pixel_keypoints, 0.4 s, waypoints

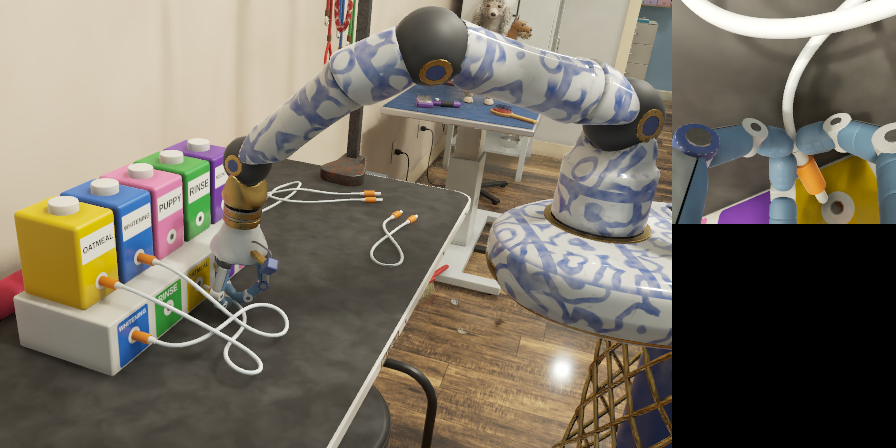R -171 130 1073, -15 90 41, -98 -8 -19, 2, tips 0 -2 133, 10 11 134, -9 4 130. Base. Camera 582, 7 -91 -40

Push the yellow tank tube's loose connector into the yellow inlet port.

R404518498402614498392613499t500511490i483485486m508496493 B500500500
